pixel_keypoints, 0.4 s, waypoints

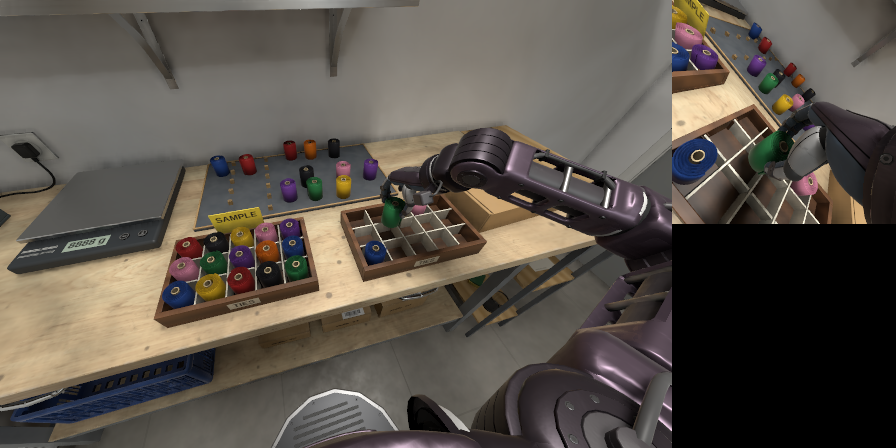R 128 -41 490, -4 62 78, -50 -69 52, 40, tips 13 12 104, 20 65 105, 5 65 105, -9 36 47, -18 35 42. Base. Camera 459, 0 -68 -73

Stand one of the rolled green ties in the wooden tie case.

R571417539562491540550472523t501516497i499492499m500493498r500500500l500500500 B500500500
